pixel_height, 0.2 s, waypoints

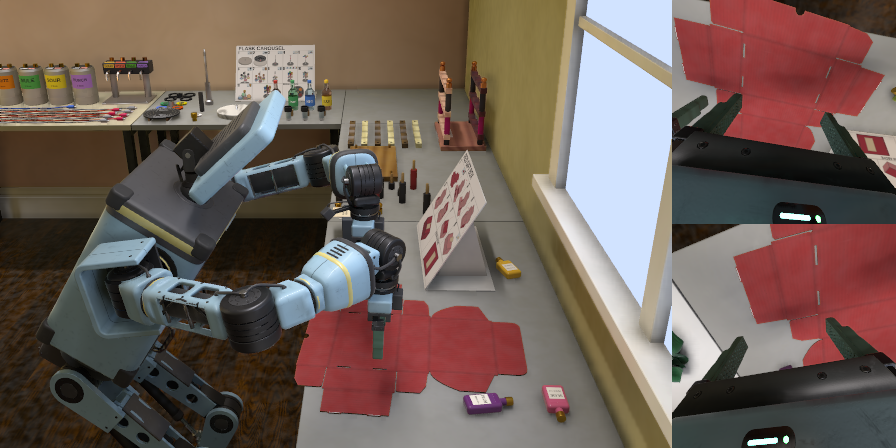R 74 860 1300, -2 100 3, 11 -3 99, 110. L 50 795 1508, 0 100 0, 13 0 99, 110. Base. Camera 1010, -1 42 91, 100 2 0

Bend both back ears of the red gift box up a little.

R382333154497502498500 L364262214 B500500500
